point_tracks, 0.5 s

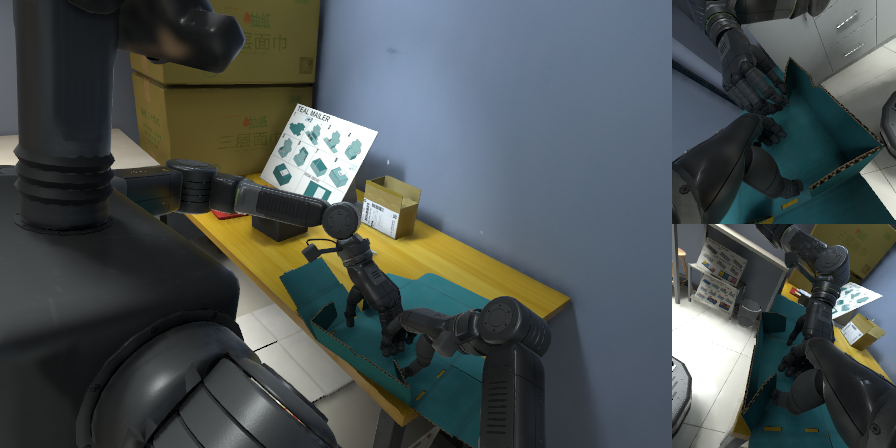R 104 231 713, -36 79 49, -48 -61 63, 28, tips 15 26 124, 21 69 125, 4 69 125, -12 70 122, -28 72 109. L 61 208 812, -9 89 44, -74 -36 57, 69, tips 15 -5 125, 21 -90 125, 4 -88 125, -12 -90 121, -28 -91 109. Base. Camera 549, 10 -90 -43
0: (430.2, 310.5, 0.654)
1: (404.9, 371.4, 0.698)
2: (388.8, 348.4, 0.728)
3: (0.015, 0.026, 0.124)
4: (0.021, 0.069, 0.125)
5: (0.004, 0.069, 0.125)
6: (-0.012, 0.070, 0.122)
7: (-0.028, 0.072, 0.109)
10: (375.2, 278.8, 0.760)
11: (349.2, 319.6, 0.838)
12: (385.4, 342.6, 0.787)
13: (0.015, -0.005, 0.125)
14: (0.021, -0.090, 0.125)
15: (0.004, -0.088, 0.125)
16: (-0.012, -0.090, 0.121)
17: (-0.028, -0.091, 0.109)
base: (0.000, 0.000, 0.000)

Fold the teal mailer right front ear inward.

0: (418.0, 313.7, 0.658)
1: (393.6, 376.0, 0.697)
2: (374.9, 353.7, 0.724)
3: (0.016, 0.026, 0.124)
4: (0.021, 0.068, 0.125)
10: (375.1, 284.0, 0.764)
11: (346.7, 322.3, 0.844)
12: (384.0, 347.6, 0.793)
13: (0.014, -0.005, 0.124)
14: (0.021, -0.087, 0.125)
15: (0.001, -0.097, 0.127)
16: (-0.012, -0.091, 0.121)
17: (-0.028, -0.092, 0.108)
